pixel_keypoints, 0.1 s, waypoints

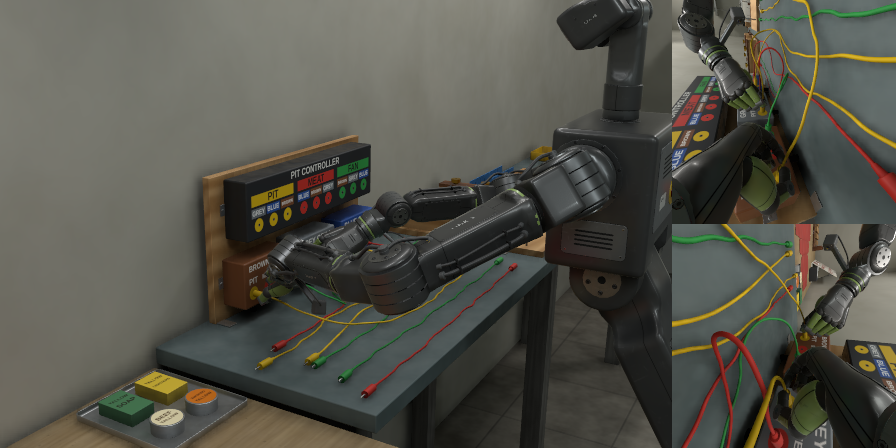R -42 109 1759, -63 54 56, -52 24 -82, 0, tips 18 36 106, 19 56 108, 6 44 74, -10 41 66, -22 39 60. L -140 154 1609, -63 54 56, -52 24 -82, 0, tips 17 -36 107, 19 -56 108, 7 -43 74, -10 -40 66, -21 -39 60. Base. Camera 653, 0 -96 -28

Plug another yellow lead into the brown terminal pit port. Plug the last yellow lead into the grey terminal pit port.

R514529501482569501477572501t500498500i501496499m500500499r500500500l500500500 L466564502t500502500i500503500m500500500r500500499l500500500 B500500500
